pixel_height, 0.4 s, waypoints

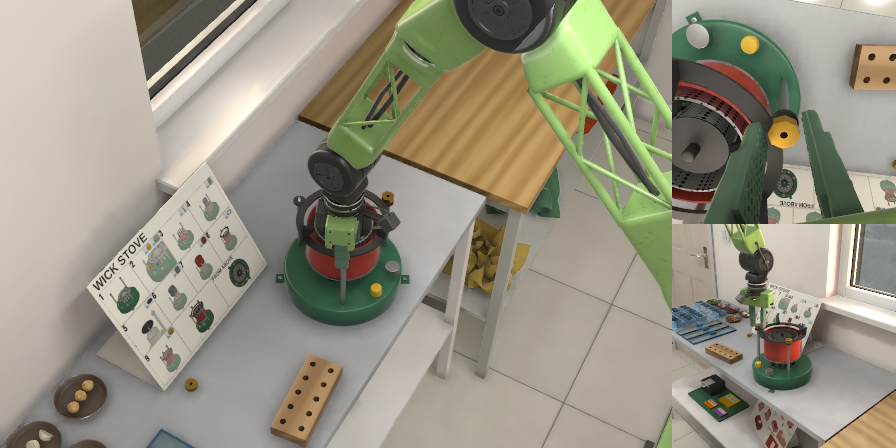R 18 1272 1036, 0 100 0, -13 0 -99, 30. Base. Camera 1445, 0 75 66, 100 0 0

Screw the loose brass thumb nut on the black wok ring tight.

R342257173500451500500 B500500500
